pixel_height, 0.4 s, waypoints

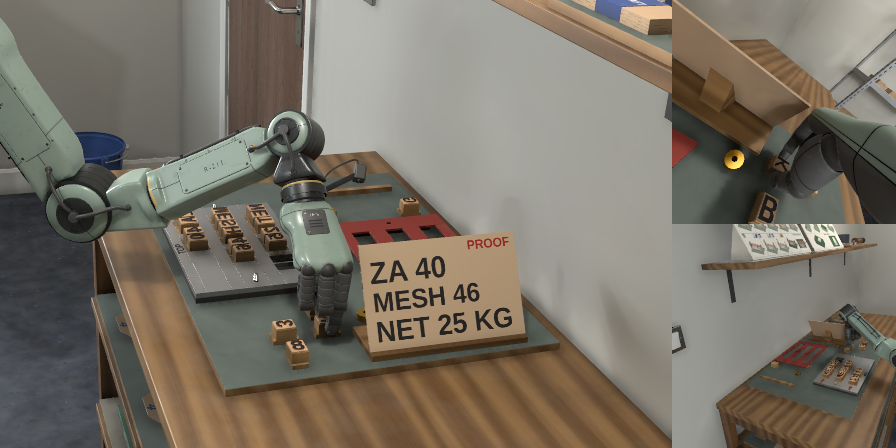R 26 777 1409, 1 100 -3, 28 -3 -96, 10, tips 19 35 149, 21 76 150, 8 53 89, -13 48 79. Base. Camera 819, 2 41 91, 100 -5 0

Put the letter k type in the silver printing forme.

R326313046500500500490t502520494i504480493m500500494r500500494 B500500500
